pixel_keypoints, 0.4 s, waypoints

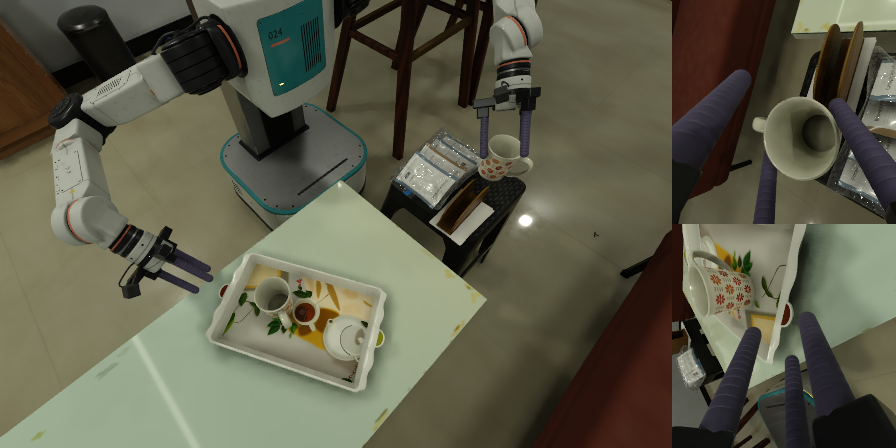R -306 125 707, 67 54 52, -60 80 -6, 46. L 397 -163 703, 7 98 21, -88 -4 48, 90. Camera 742, -3 -51 -86

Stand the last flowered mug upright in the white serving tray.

R316542500 L684280439655373440709366442
